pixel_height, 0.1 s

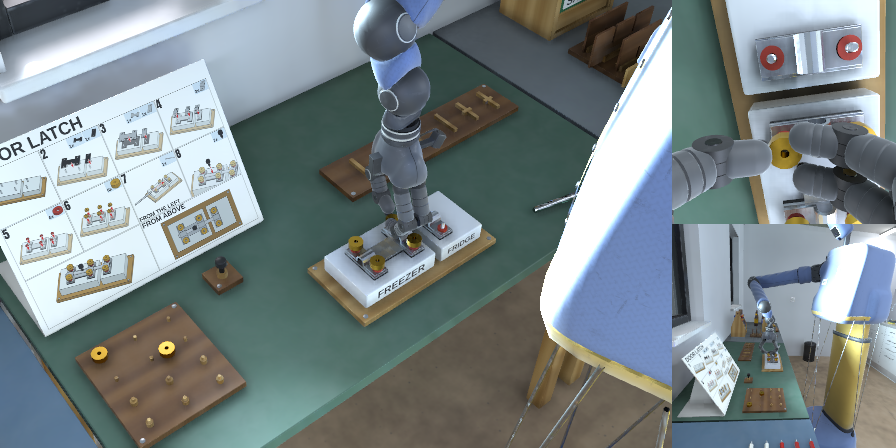R 104 1034 1049, 0 100 0, 46 0 -89, 12, tips 0 -20 159, 15 12 159, -15 17 161. Base. Camera 1111, 1 71 71, 100 -1 0

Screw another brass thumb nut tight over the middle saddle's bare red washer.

R392218077500549500488t500505497i500497498m500495497 B500500500
